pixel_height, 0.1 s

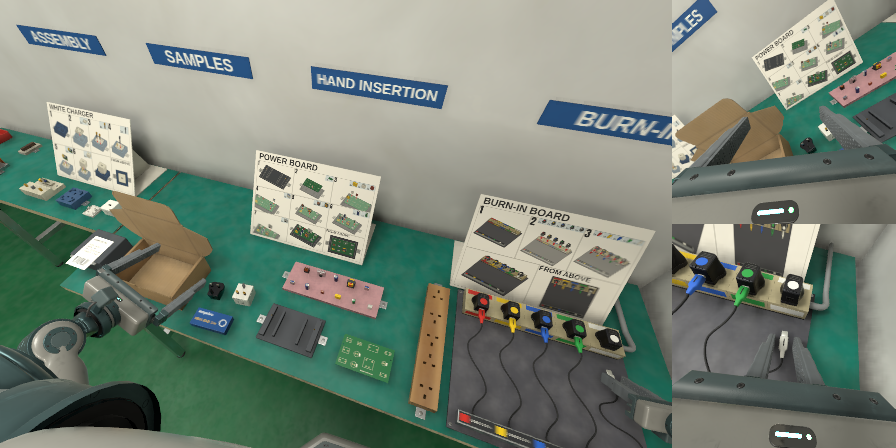R 696 821 200, 14 74 65, 98 0 -21, 33. L -376 600 393, 32 42 85, 80 37 -48, 128. Base. Camera 840, 0 75 66, 100 0 0

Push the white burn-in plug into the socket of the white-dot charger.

R615380019 L176266240500500500500 B500500500
